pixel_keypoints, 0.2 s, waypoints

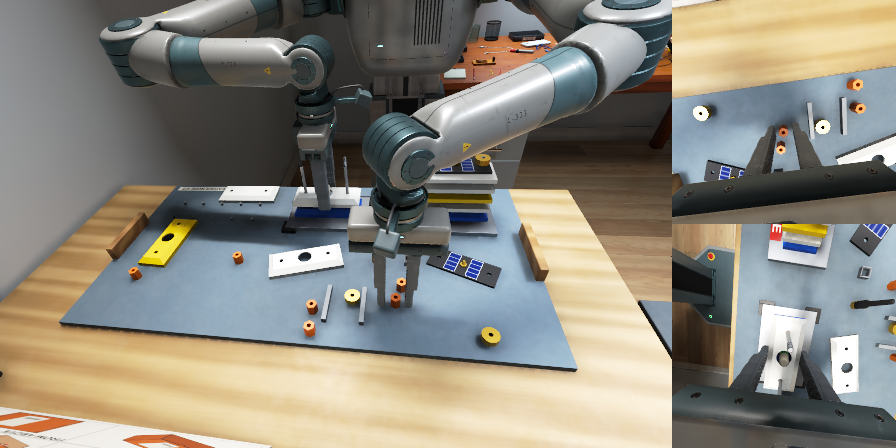R -18 -62 724, 9 76 65, -15 65 -74, 57. L 94 116 555, 8 76 64, -99 -3 16, 31. Base. Camera 1344, -9 -76 -64

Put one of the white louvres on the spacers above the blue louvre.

R484381507493444501488473512 L560525500 B500500500
